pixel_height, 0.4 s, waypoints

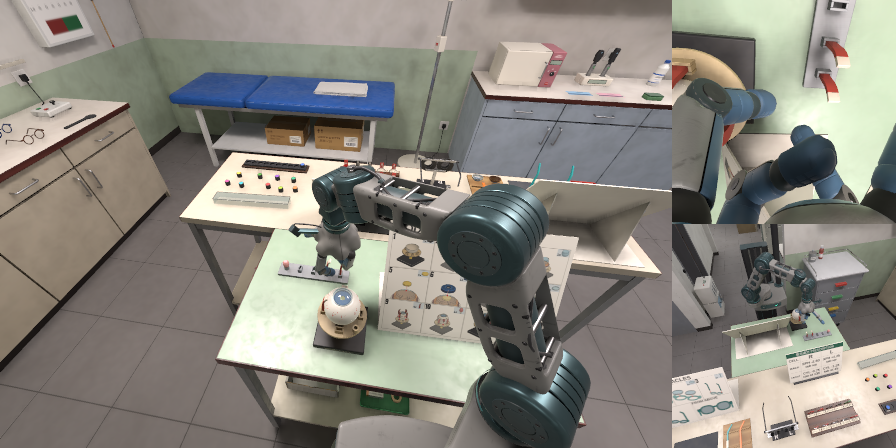R 5 591 459, 2 100 7, 75 -6 66, 25, tips 0 -22 157, 126 0 136, 0 22 158, 24 0 98. Base. Camera 732, 0 69 72, 100 0 0

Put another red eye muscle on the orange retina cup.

R331254130492449499499t500500500i500500500m500500500r500500501 B500500500
